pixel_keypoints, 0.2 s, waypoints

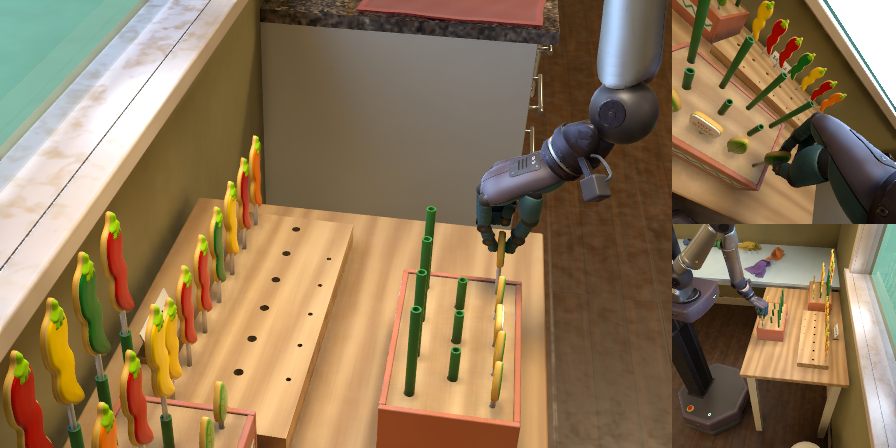R 213 25 1215, 0 76 65, -99 -11 13, 0, tips 15 37 125, 16 57 125, 7 44 68, -10 42 60, -21 40 54. Base. Camera 863, 2 -83 -56

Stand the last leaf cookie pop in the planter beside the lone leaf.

R676439509673548508655546509t500505498i501494498m500500500r500500500l501500500 B500501500
